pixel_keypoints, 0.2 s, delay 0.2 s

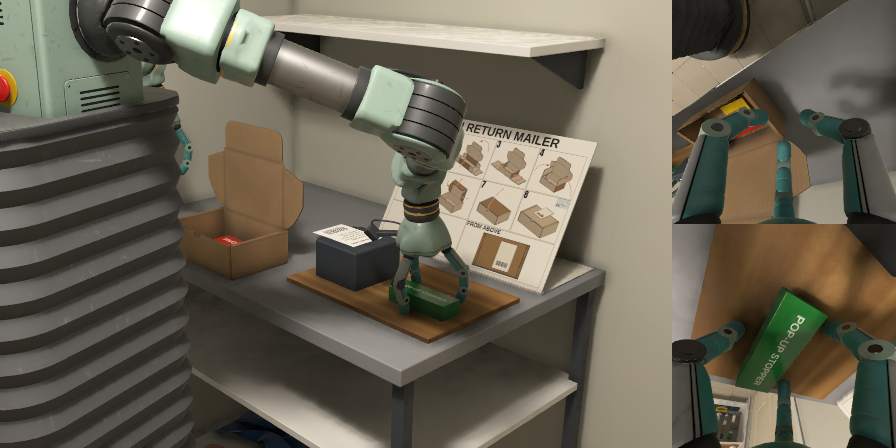R 159 122 1421, 10 91 41, 73 -35 59, 98, tips 0 -57 147, 49 28 147, -49 29 147. L -358 -112 1721, 14 94 31, -69 -13 71, 42, tips 0 29 147, 25 -15 147, -25 -14 147. Base. Camera 592, 1 -95 -31

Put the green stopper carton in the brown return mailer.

R584513500572619508605589494t500516500i483490500m516490500 L320337500i501499500m500500500 B500500500
